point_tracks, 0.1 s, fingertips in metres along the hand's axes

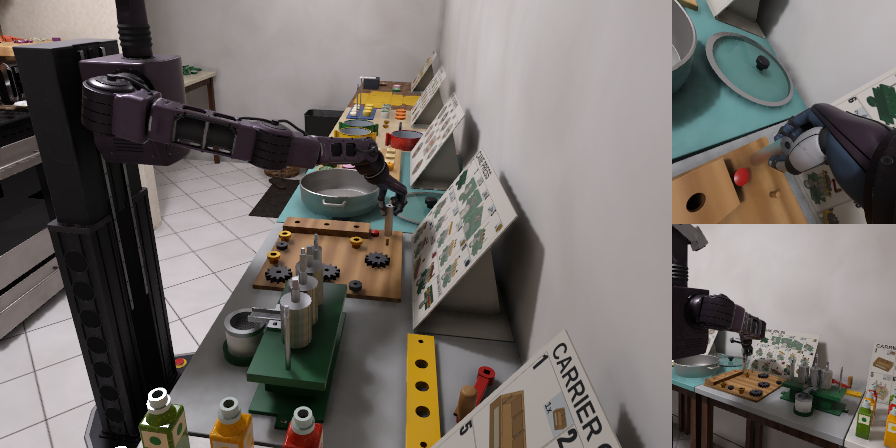R 144 -34 1249, -2 90 43, 93 -14 35, 17, tips 12 24 105, 20 54 106, 5 53 106, -8 34 55, -18 33 50. Base. Camera 1408, 2 -90 -43
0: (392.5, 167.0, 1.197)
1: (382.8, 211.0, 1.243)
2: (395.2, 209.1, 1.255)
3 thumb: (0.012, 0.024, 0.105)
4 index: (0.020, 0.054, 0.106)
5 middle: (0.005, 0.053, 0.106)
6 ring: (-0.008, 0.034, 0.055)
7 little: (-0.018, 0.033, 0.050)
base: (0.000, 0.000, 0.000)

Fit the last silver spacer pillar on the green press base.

0: (392.6, 167.2, 1.197)
1: (385.6, 210.7, 1.246)
2: (392.5, 209.7, 1.253)
3 thumb: (0.013, 0.036, 0.100)
4 index: (0.019, 0.047, 0.103)
5 middle: (0.005, 0.047, 0.103)
6 ring: (-0.008, 0.034, 0.053)
7 little: (-0.018, 0.033, 0.048)
